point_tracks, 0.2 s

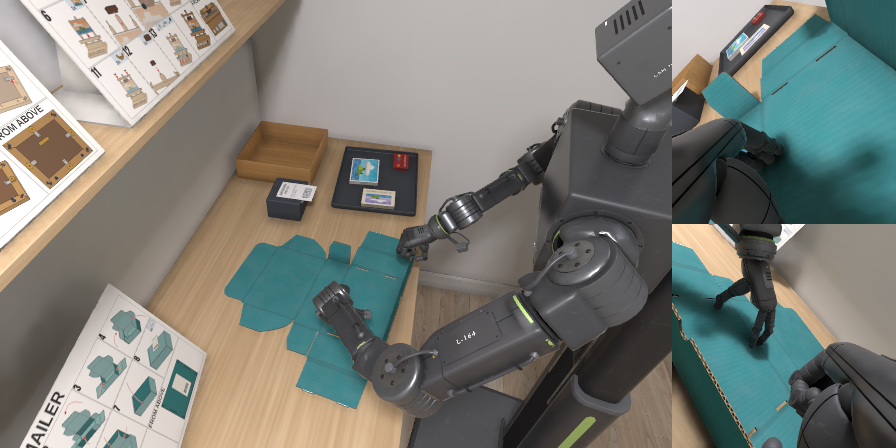R 188 96 1164, -16 71 68, -99 -9 -14, 11, tips 13 12 90, 18 35 54, 5 37 62, -8 34 56, -17 32 50. L 15 226 1145, -1 71 71, -12 70 -70, 81, tips 13 7 102, 18 -89 104, 4 -89 105, -11 -90 102, -24 -88 86. Base. Camera 1763, 1 -73 -69
0: (419.2, 227.3, 1.082)
1: (411.4, 259.6, 1.167)
2: (400.1, 258.7, 1.162)
3: (0.013, 0.012, 0.090)
4: (0.018, 0.035, 0.054)
5: (0.005, 0.037, 0.062)
6: (-0.008, 0.034, 0.056)
7: (-0.017, 0.032, 0.050)
10: (341.8, 281.3, 1.061)
11: (338.6, 326.2, 1.110)
12: (342.8, 293.9, 1.181)
13: (0.013, 0.007, 0.102)
14: (0.018, -0.089, 0.104)
15: (0.004, -0.089, 0.105)
16: (-0.011, -0.090, 0.102)
17: (-0.024, -0.088, 0.086)
base: (0.000, 0.000, 0.000)

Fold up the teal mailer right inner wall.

0: (415.7, 215.4, 1.114)
1: (410.4, 247.9, 1.198)
2: (400.0, 248.9, 1.190)
3: (0.013, 0.012, 0.091)
7: (-0.018, 0.032, 0.050)
10: (341.9, 283.4, 1.067)
11: (339.2, 326.8, 1.117)
12: (342.9, 298.8, 1.181)
13: (0.014, 0.006, 0.103)
15: (0.004, -0.080, 0.108)
